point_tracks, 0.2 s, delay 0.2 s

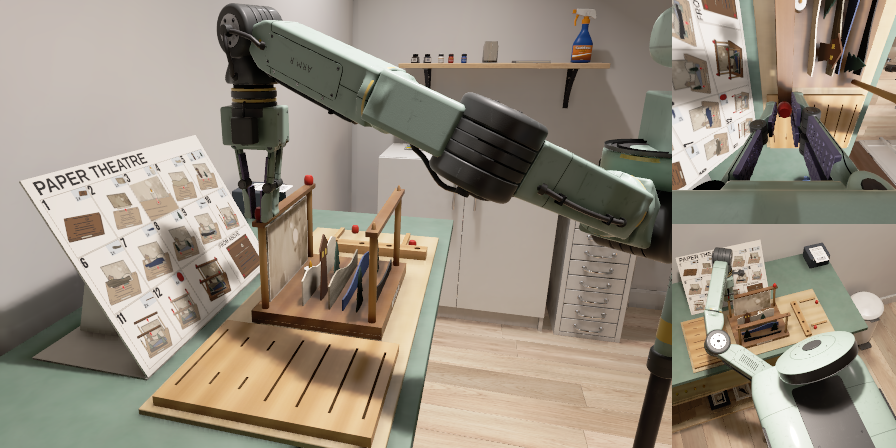R -114 -27 761, 0 95 31, 96 8 -26, 18. Base. Camera 1229, 0 -95 -31
0: (254.7, 124.4, 0.724)
1: (247.2, 204.4, 0.766)
2: (270.8, 206.2, 0.756)
base: (0.000, 0.000, 0.000)

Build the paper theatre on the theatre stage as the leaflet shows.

0: (254.6, 124.0, 0.724)
1: (243.8, 203.8, 0.767)
2: (274.3, 206.0, 0.754)
